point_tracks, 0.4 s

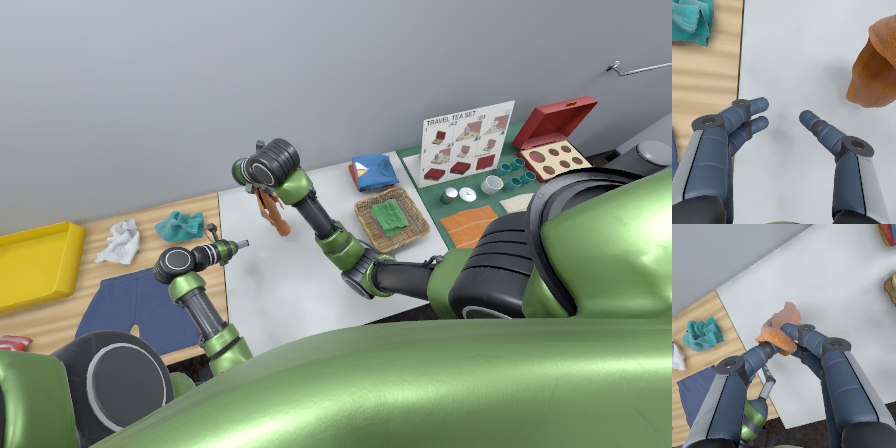R -213 -111 667, -11 8 99, 99 13 9, 0, tips 0 -6 145, 12 5 146, -12 8 147. L -349 74 784, -11 -4 99, 96 -25 9, 34, tips 0 26 146, 12 -25 147, -12 -24 147. Base. Camera 1682, 0 -44 -90
0: (251.4, 172.8, 0.548)
1: (258.5, 184.5, 0.666)
2: (265.4, 185.5, 0.668)
3: (0.000, -0.006, 0.145)
4: (0.012, 0.005, 0.146)
5: (-0.012, 0.008, 0.147)
10: (219.3, 250.3, 0.665)
11: (241.0, 242.6, 0.786)
12: (225.3, 246.7, 0.781)
13: (0.000, 0.026, 0.146)
14: (0.012, -0.025, 0.147)
15: (-0.012, -0.024, 0.147)
base: (0.000, 0.000, 0.000)

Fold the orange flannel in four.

0: (251.4, 172.8, 0.548)
1: (258.4, 184.5, 0.666)
2: (265.5, 185.6, 0.668)
3: (0.000, 0.022, 0.127)
4: (0.012, -0.016, 0.134)
5: (-0.012, -0.016, 0.135)
10: (240.0, 252.2, 0.665)
11: (259.2, 236.9, 0.781)
12: (243.4, 239.1, 0.779)
15: (-0.012, -0.025, 0.147)
